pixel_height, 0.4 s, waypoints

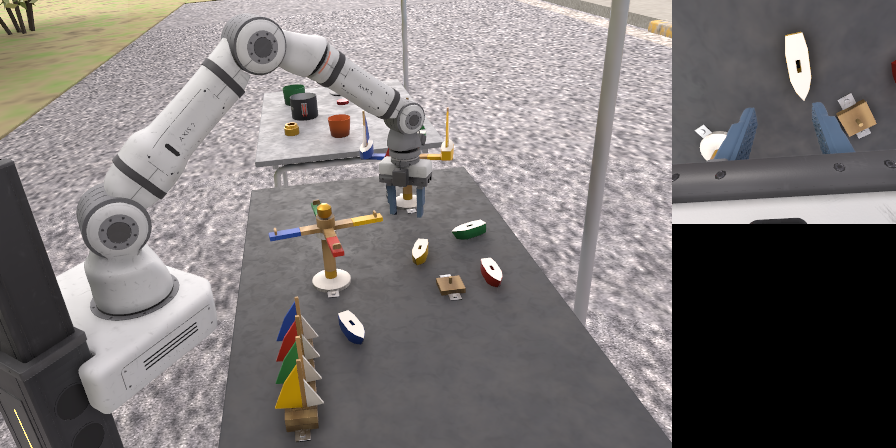R 113 600 1213, -1 100 -1, 91 0 -41, 54. Base. Camera 737, -4 46 89, 100 9 0

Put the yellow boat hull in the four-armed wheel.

R418235058500488499500 B500500500
